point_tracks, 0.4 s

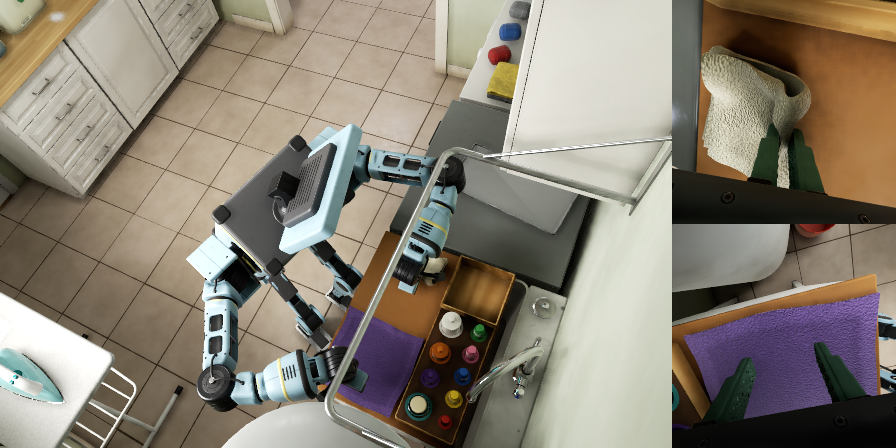R 42 444 1483, 16 47 87, -87 -34 35, 60. L 256 165 1649, 29 18 94, -37 93 -7, 11. Base. Camera 1596, -16 -47 -87
0: (343.5, 371.3, 1.379)
1: (362.6, 387.4, 1.469)
2: (337.4, 374.7, 1.497)
10: (410.9, 272.2, 1.537)
11: (415.1, 280.5, 1.648)
12: (418.6, 271.3, 1.650)
base: (0.000, 0.000, 0.000)

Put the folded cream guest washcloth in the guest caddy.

0: (343.9, 371.1, 1.379)
1: (362.9, 387.3, 1.469)
2: (337.6, 374.6, 1.497)
10: (413.4, 262.1, 1.513)
11: (416.8, 273.3, 1.622)
12: (420.0, 265.0, 1.626)
